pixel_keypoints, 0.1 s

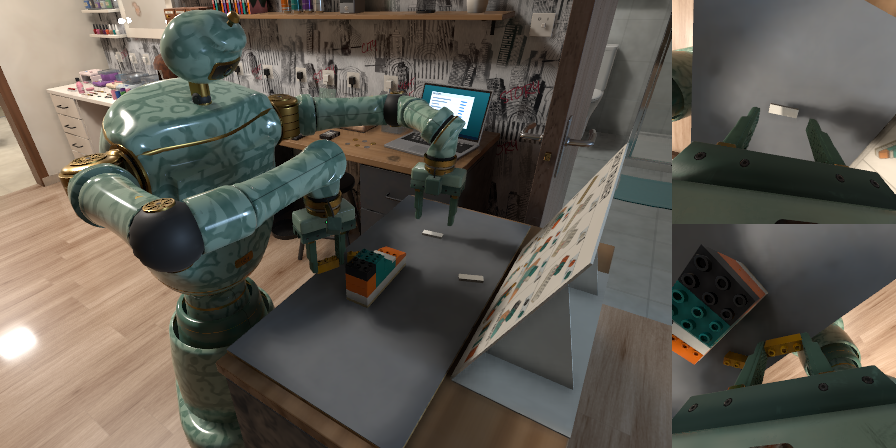R -18 75 814, 4 86 51, -89 26 -37, 47. L 231 -18 952, 4 86 51, 88 21 -43, 66. Base. Camera 544, -5 -86 -51

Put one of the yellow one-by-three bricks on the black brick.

R488463484505539478477548492 L601417500 B500500500
